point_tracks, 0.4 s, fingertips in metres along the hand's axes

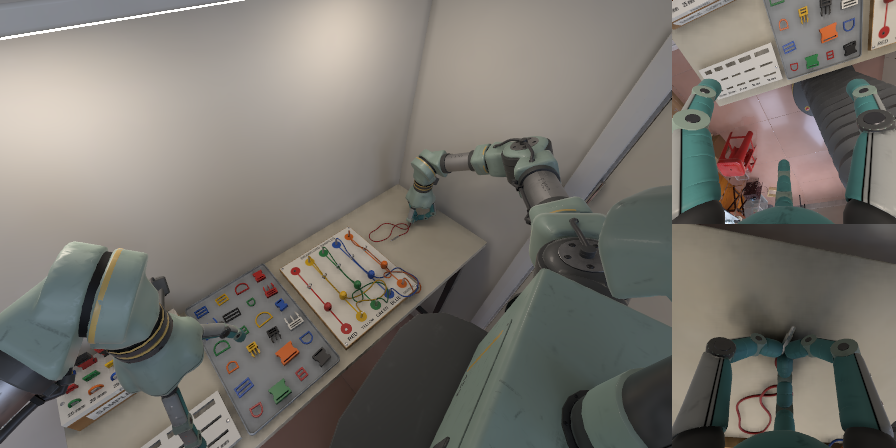R 286 -20 1084, 7 65 76, 31 71 -63, 4, tips 0 -10 133, 7 6 132, -8 6 132. L -204 222 434, 1 69 73, 62 -57 54, 142, tips 0 82 147, 71 -41 147, -71 -41 147. Base. Camera 1537, -1 -69 -73
0: (420.2, 192.9, 0.993)
1: (413.7, 215.0, 1.092)
2: (416.9, 219.6, 1.077)
3 thumb: (0.000, -0.010, 0.133)
4 index: (0.007, 0.006, 0.132)
5 middle: (-0.008, 0.006, 0.132)
10: (155.7, 345.4, 0.347)
11: (237.3, 335.1, 0.478)
12: (137.0, 432.3, 0.390)
13 thumb: (0.000, 0.082, 0.147)
14 index: (0.071, -0.041, 0.147)
15 middle: (-0.071, -0.041, 0.147)
base: (0.000, 0.000, 0.000)

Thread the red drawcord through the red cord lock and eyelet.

0: (423.3, 182.1, 0.947)
1: (416.3, 206.6, 1.044)
2: (419.3, 210.5, 1.031)
3 thumb: (0.000, -0.007, 0.131)
4 index: (0.005, 0.003, 0.130)
5 middle: (-0.006, 0.004, 0.131)
10: (155.5, 345.5, 0.347)
11: (237.2, 335.1, 0.477)
12: (136.9, 432.4, 0.390)
